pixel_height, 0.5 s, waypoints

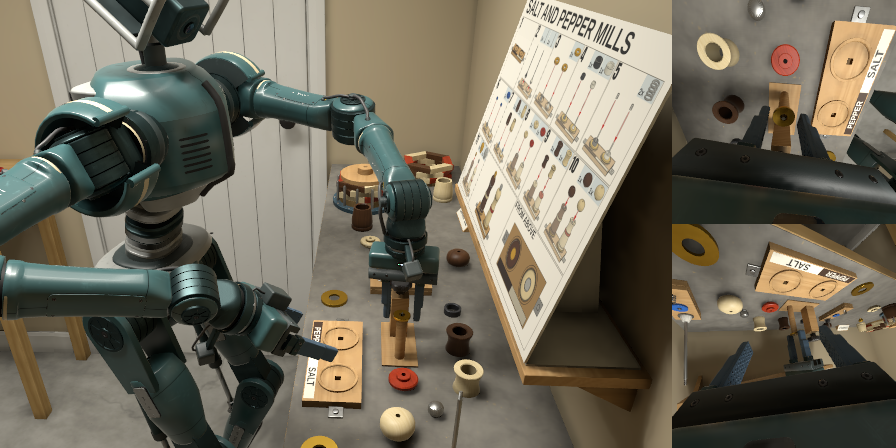R -41 517 651, 67 62 41, -53 1 85, 94. L 111 558 765, 1 100 0, -98 1 21, 40. Base. Camera 662, 0 45 89, 100 0 0

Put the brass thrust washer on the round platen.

R309333145500500500501 L401310104500500500460 B500500500
